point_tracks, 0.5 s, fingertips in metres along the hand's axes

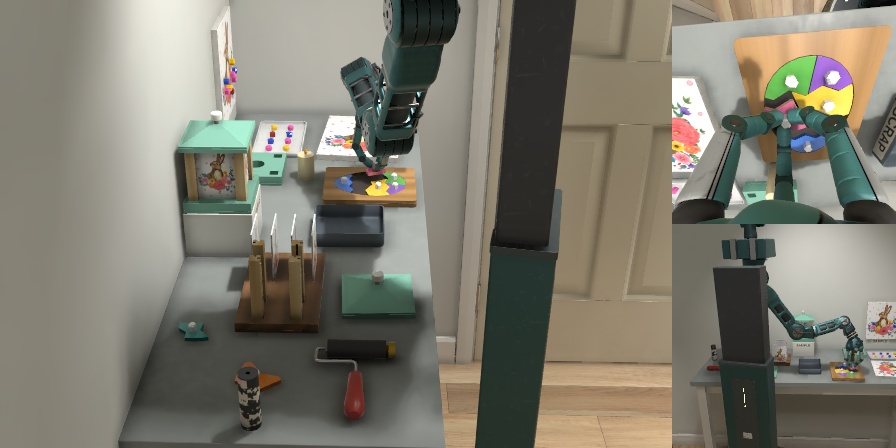R 95 -144 2169, 2 88 48, -60 39 -70, 9, tips 0 -10 151, 11 6 152, -13 8 151. Base. Camera 974, -1 -88 -48
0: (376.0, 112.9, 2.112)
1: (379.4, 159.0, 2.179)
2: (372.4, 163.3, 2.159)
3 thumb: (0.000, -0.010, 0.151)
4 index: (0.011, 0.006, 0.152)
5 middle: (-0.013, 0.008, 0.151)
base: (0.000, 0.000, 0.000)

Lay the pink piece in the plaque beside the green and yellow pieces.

0: (375.9, 118.9, 2.119)
1: (378.3, 165.3, 2.183)
2: (373.4, 168.3, 2.169)
3 thumb: (0.000, -0.001, 0.146)
4 index: (-0.001, -0.007, 0.142)
5 middle: (-0.003, -0.004, 0.144)
